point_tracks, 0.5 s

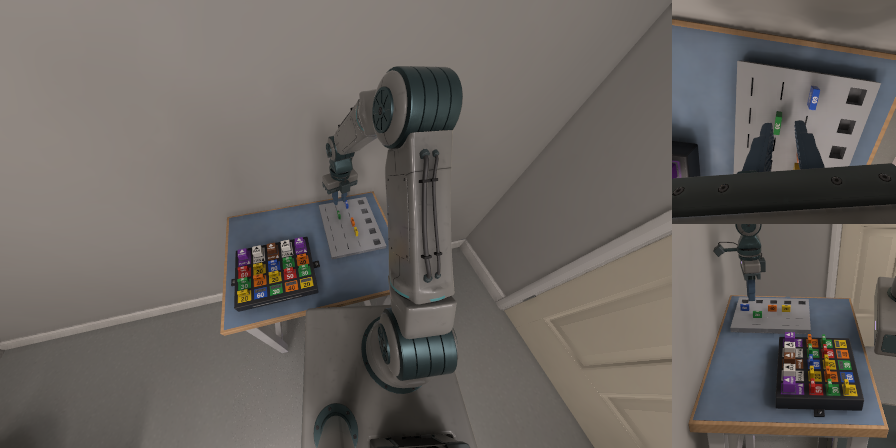R 13 -90 827, 0 59 81, 89 -36 27, 23. Camera 710, 0 -59 -81
0: (339.2, 173.8, 0.730)
1: (333.4, 200.7, 0.821)
2: (343.7, 196.8, 0.832)

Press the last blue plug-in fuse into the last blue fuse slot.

0: (347.4, 174.4, 0.776)
1: (340.6, 198.8, 0.871)
2: (351.2, 197.0, 0.876)
